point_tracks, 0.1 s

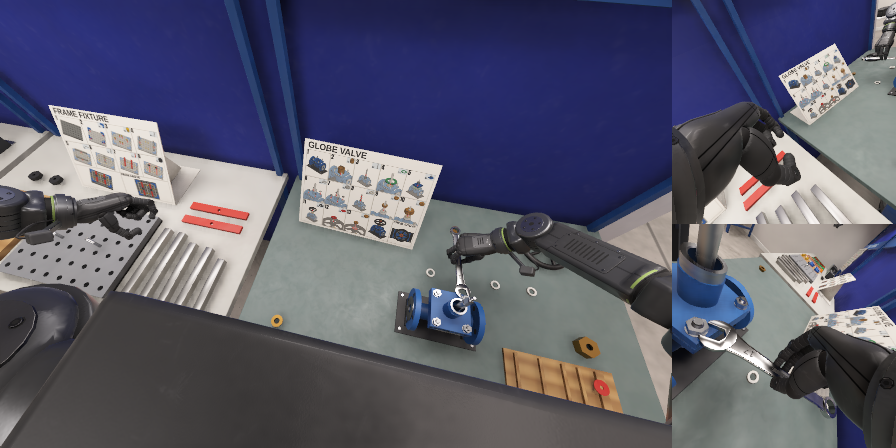R 346 103 702, -3 51 86, -98 -17 7, 13, tips 11 25 104, 19 50 105, 5 50 105, -8 36 47, -18 35 42. L -415 3 550, 39 54 75, -52 80 -31, 15, tips 14 -20 90, 14 -59 92, 6 -36 62, -8 -34 55, -18 -33 50. Base. Head 13 59. Camera 793, 0 -51 -86
0: (479.8, 240.1, 0.599)
1: (463.2, 260.5, 0.700)
2: (451.5, 258.4, 0.703)
3: (0.011, 0.025, 0.104)
4: (0.019, 0.050, 0.105)
5: (0.005, 0.050, 0.105)
6: (-0.008, 0.036, 0.047)
7: (-0.018, 0.035, 0.042)
10: (86.0, 189.5, 0.460)
11: (141.5, 230.7, 0.544)
12: (153.4, 218.1, 0.555)
13: (0.014, -0.020, 0.090)
14: (0.014, -0.059, 0.092)
15: (0.006, -0.036, 0.062)
16: (-0.008, -0.034, 0.055)
17: (-0.018, -0.033, 0.050)
base: (0.000, 0.000, 0.000)
head: (0.218, 1.032)

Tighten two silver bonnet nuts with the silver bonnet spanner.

0: (477.2, 239.9, 0.598)
1: (458.4, 259.8, 0.701)
2: (451.2, 258.9, 0.701)
3: (0.014, 0.047, 0.096)
4: (0.018, 0.041, 0.102)
5: (0.005, 0.040, 0.100)
6: (-0.009, 0.036, 0.047)
7: (-0.018, 0.034, 0.043)
10: (85.9, 189.6, 0.460)
11: (141.5, 230.7, 0.544)
12: (153.4, 218.1, 0.555)
13: (0.014, -0.019, 0.091)
15: (0.006, -0.037, 0.062)
17: (-0.018, -0.033, 0.049)
